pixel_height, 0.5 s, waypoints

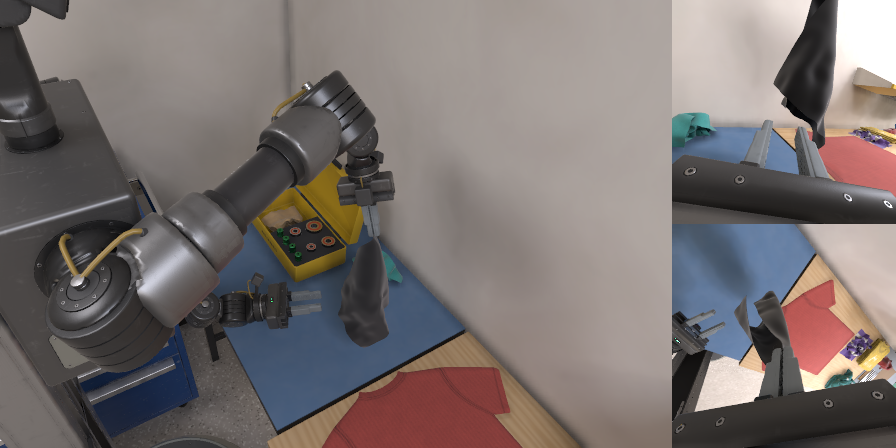R 100 682 784, 22 94 -26, 96 -26 -12, 2. L -21 930 794, 99 -15 4, 4 0 -100, 30. Base. Camera 1072, 2 65 76, 100 -3 0

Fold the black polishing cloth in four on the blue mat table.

R373229390500500500498 L342298150500499500500
